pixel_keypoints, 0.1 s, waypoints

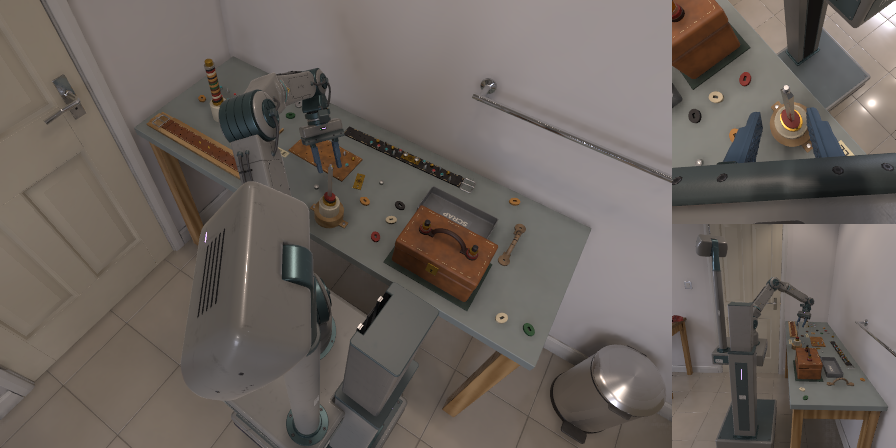R -19 -162 1217, 21 92 32, -93 29 -22, 45. Base. Camera 1118, 3 -57 -82

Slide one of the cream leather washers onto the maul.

R492335458513398460491407459 B500500500
